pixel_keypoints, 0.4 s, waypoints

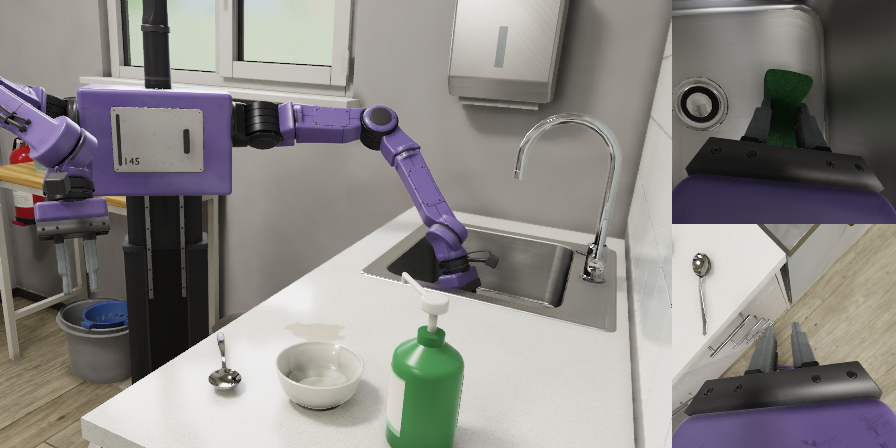R -372 89 788, 18 98 -12, -88 10 -47, 23. L 307 226 1229, 27 96 0, -67 19 -72, 35. Camera 1348, 5 -96 -29

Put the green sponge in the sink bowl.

R236470500 L617588506626668508637658504
